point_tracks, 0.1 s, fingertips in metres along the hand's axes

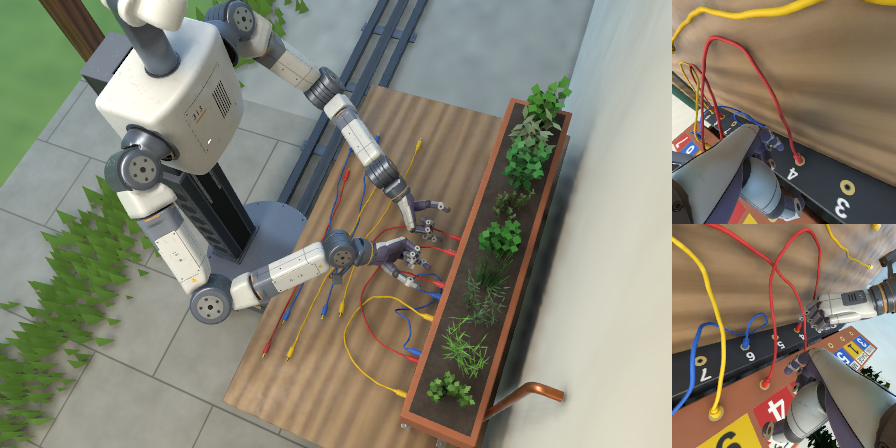R 209 125 1307, 84 53 -15, 42 -45 79, 51, tips 15 2 124, 15 91 124, 6 44 74, -10 40 66, -21 39 60. L 292 0 1469, 97 23 -1, 22 -95 -24, 47, tips 15 -5 123, 15 -91 126, 6 -43 75, -10 -40 66, -22 -39 59. Base. Camera 1422, -10 -42 -90
0: (378.7, 247.6, 1.324)
1: (415.7, 281.4, 1.279)
2: (424.3, 266.4, 1.334)
3 thumb: (0.015, 0.002, 0.124)
4 index: (0.015, 0.091, 0.124)
5 middle: (0.006, 0.044, 0.074)
6 ring: (-0.010, 0.040, 0.066)
7 little: (-0.021, 0.039, 0.060)
10: (398.5, 213.2, 1.469)
11: (444.1, 211.5, 1.461)
12: (437.5, 234.6, 1.477)
13 thumb: (0.015, -0.005, 0.123)
14 index: (0.015, -0.091, 0.126)
15 middle: (0.006, -0.043, 0.075)
16 ring: (-0.010, -0.040, 0.066)
17 little: (-0.022, -0.039, 0.059)
base: (0.000, 0.000, 0.000)

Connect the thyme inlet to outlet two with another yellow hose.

0: (376.7, 243.7, 1.328)
1: (409.5, 280.5, 1.287)
2: (417.8, 270.6, 1.329)
3 thumb: (0.016, 0.014, 0.110)
4 index: (0.016, 0.077, 0.108)
10: (397.1, 211.1, 1.468)
11: (441.2, 207.0, 1.471)
12: (437.4, 225.0, 1.487)
13 thumb: (0.016, -0.016, 0.108)
14 index: (0.016, -0.080, 0.111)
15 middle: (0.006, -0.043, 0.074)
17 little: (-0.021, -0.039, 0.058)
